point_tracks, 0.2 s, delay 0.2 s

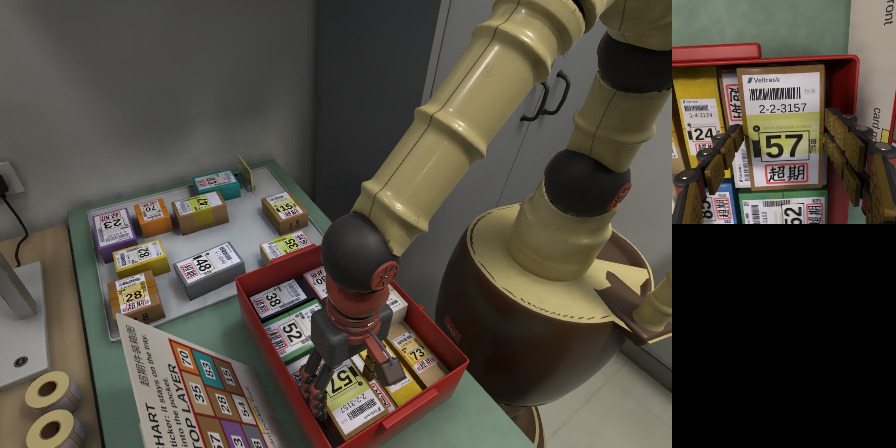R 11 240 583, -5 76 65, -85 31 -43, 82. Base. Camera 672, 5 -76 -65
0: (348.4, 338.5, 0.506)
1: (370.2, 368.6, 0.605)
2: (312.6, 402.1, 0.561)
base: (0.000, 0.000, 0.000)

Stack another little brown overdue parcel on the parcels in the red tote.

0: (361.8, 329.4, 0.512)
1: (371.9, 368.1, 0.608)
2: (315.4, 396.3, 0.555)
